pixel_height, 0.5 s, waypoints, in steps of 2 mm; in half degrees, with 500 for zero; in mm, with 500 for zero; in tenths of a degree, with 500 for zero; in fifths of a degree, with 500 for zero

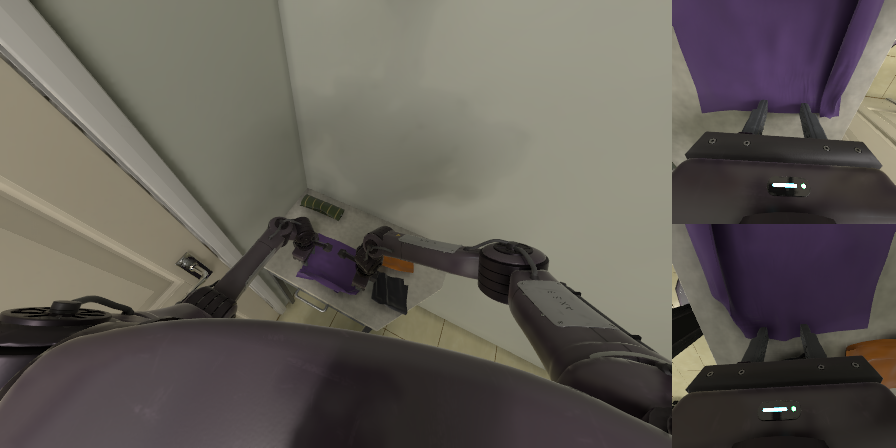R 94 815 270, -2 100 1, 43 0 91, 46. L -108 816 365, 0 100 0, -43 0 -90, 46. Base. Head 9 57. Camera 1631, 0 84 54, 100 0 0

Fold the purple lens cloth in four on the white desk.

R360280406500500500494 L308257406500500500494
